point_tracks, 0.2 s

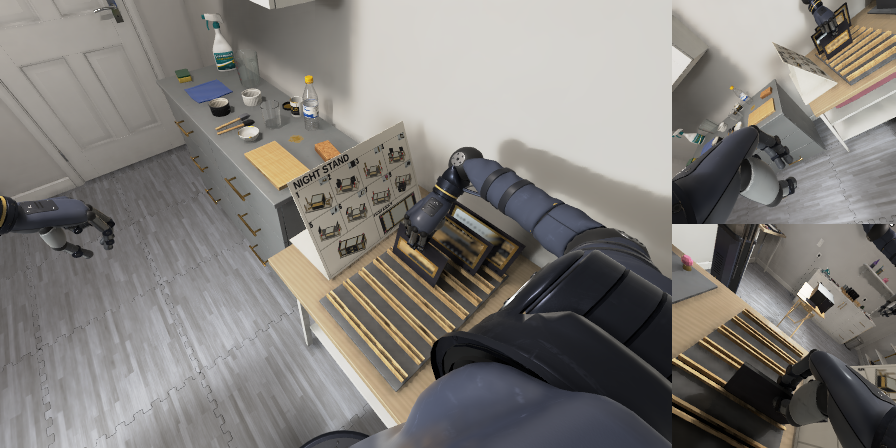R 216 53 767, 0 65 76, -77 48 -41, 1, tips 15 37 124, 23 53 125, 6 53 125, -10 40 62, -21 39 56. L -460 44 580, -3 62 78, -66 58 -48, 17, tips 15 -31 124, 24 -63 125, 7 -63 125, -10 -40 66, -22 -39 59. Base. Head -35 49. Camera 750, 0 -65 -76
0: (431.8, 211.5, 0.676)
1: (422.9, 241.7, 0.771)
2: (417.5, 245.9, 0.763)
3: (0.015, 0.037, 0.124)
4: (0.023, 0.053, 0.125)
5: (0.006, 0.053, 0.125)
6: (-0.010, 0.040, 0.062)
7: (-0.021, 0.039, 0.056)
10: (50.4, 204.0, 0.487)
11: (84.5, 252.3, 0.571)
12: (104.7, 240.3, 0.589)
13: (0.015, -0.031, 0.124)
14: (0.024, -0.063, 0.125)
15: (0.007, -0.063, 0.125)
16: (-0.010, -0.040, 0.066)
17: (-0.022, -0.039, 0.059)
base: (0.000, 0.000, 0.000)
head: (-0.619, 0.861)

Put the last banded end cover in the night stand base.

0: (431.8, 211.5, 0.676)
1: (422.8, 241.7, 0.771)
2: (417.6, 245.7, 0.763)
3: (0.016, 0.044, 0.122)
4: (0.022, 0.049, 0.124)
5: (0.006, 0.048, 0.123)
6: (-0.010, 0.040, 0.060)
7: (-0.020, 0.040, 0.054)
10: (50.3, 204.1, 0.487)
11: (84.4, 252.3, 0.571)
12: (104.6, 240.3, 0.589)
17: (-0.021, -0.040, 0.059)
